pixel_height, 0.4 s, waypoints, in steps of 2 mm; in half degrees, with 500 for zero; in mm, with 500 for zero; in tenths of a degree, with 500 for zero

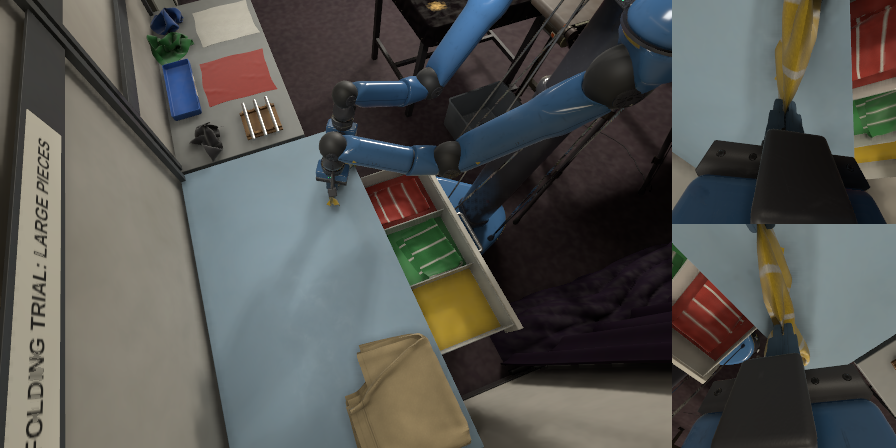R -23 902 662, -10 97 -23, -98 -5 19, 3. L -46 906 531, -5 100 0, 98 5 -19, 6. Base. Camera 1826, -4 91 41, 100 4 0

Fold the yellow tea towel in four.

R337166452499500496503 L330201450499500496494 B500500500
